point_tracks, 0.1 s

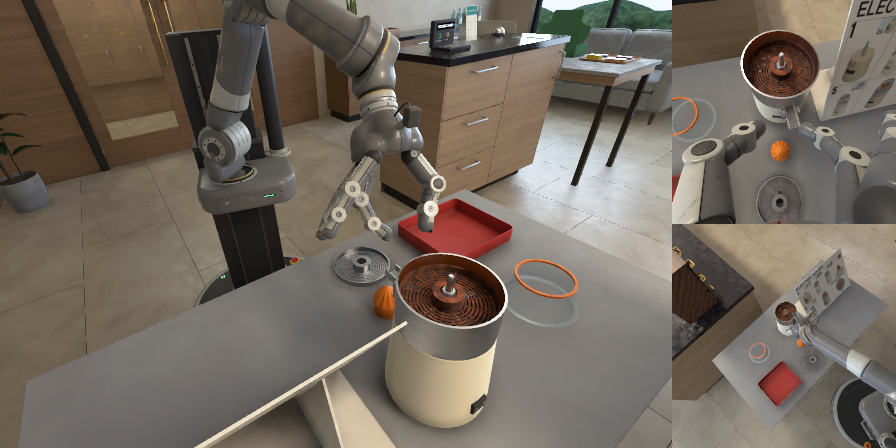R 104 -1 539, 20 98 -4, -96 19 -22, 44, tips 0 -37 175, 30 122 159, 0 31 177, -30 123 158. Camera 536, -6 -83 -55
0: (386.1, 148.0, 0.543)
1: (420.2, 218.7, 0.546)
2: (382.6, 226.3, 0.532)
3: (0.000, -0.037, 0.175)
4: (0.030, 0.122, 0.159)
5: (0.000, 0.031, 0.177)
6: (-0.030, 0.123, 0.158)

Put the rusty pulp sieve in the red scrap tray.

0: (404.4, 146.2, 0.493)
1: (443.0, 224.0, 0.498)
2: (395.7, 233.1, 0.485)
3: (0.000, -0.039, 0.176)
4: (0.030, 0.124, 0.157)
5: (0.000, 0.037, 0.178)
6: (-0.030, 0.124, 0.156)
